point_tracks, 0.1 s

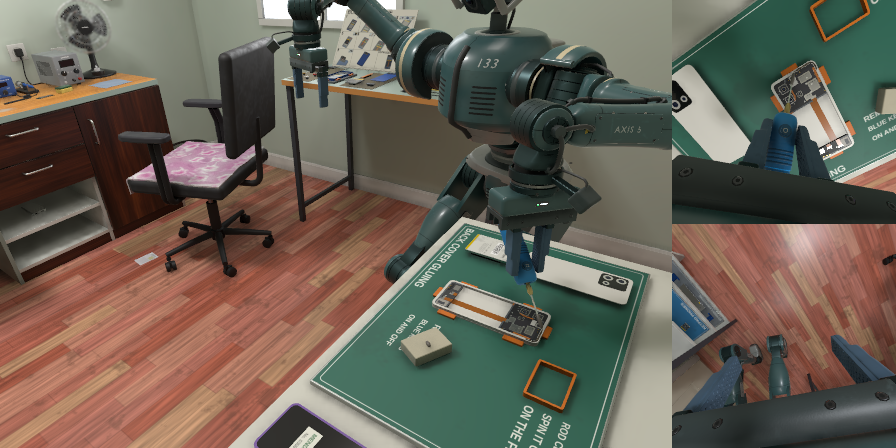R -62 -319 1172, 5 87 49, -54 -39 75, 110. L 282 60 693, 7 91 41, -99 12 -11, 29. Base. Camera 492, -5 -87 -49
0: (306.4, 46.3, 1.113)
1: (323.6, 101.6, 1.123)
2: (297.9, 91.9, 1.220)
10: (532.8, 187.8, 0.644)
11: (508.5, 265.7, 0.690)
12: (539.6, 261.4, 0.695)
base: (0.000, 0.000, 0.000)

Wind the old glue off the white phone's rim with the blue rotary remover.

0: (306.3, 46.3, 1.113)
1: (323.6, 101.6, 1.123)
2: (297.9, 91.9, 1.220)
10: (532.1, 189.8, 0.638)
11: (516.9, 266.6, 0.687)
12: (529.6, 264.8, 0.689)
